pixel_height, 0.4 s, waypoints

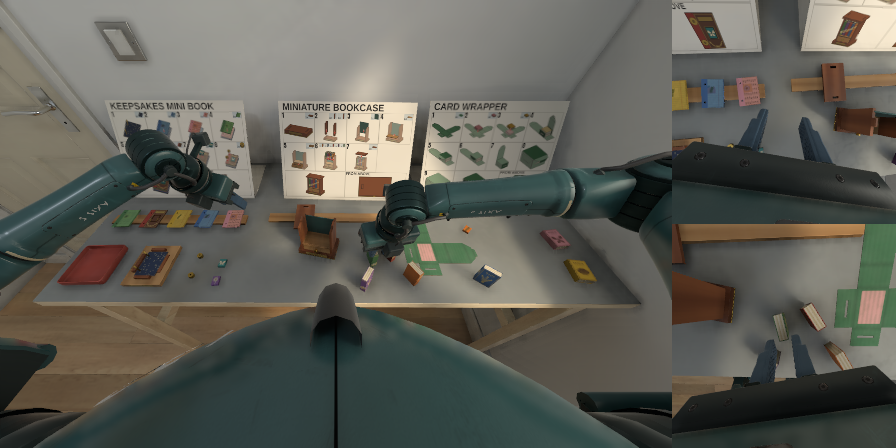R 103 458 303, -4 98 21, 98 0 21, 22. L -254 385 397, 12 89 43, 96 1 -28, 44. Base. Head 0 50. Camera 541, 0 76 65, 100 0 0

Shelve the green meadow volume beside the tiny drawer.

R375260036499498500500 L232201157
